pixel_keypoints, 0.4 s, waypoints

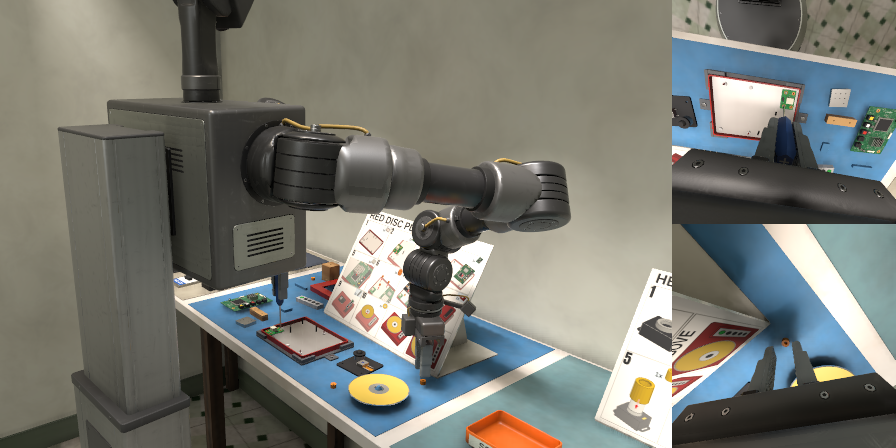R 177 292 1217, -1 97 25, 14 25 -96, 24. L -133 162 1414, -1 97 25, -56 -21 80, 19. Base. Camera 622, 1 -97 -25

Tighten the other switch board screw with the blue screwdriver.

R588630499 L443527500440599491447600508
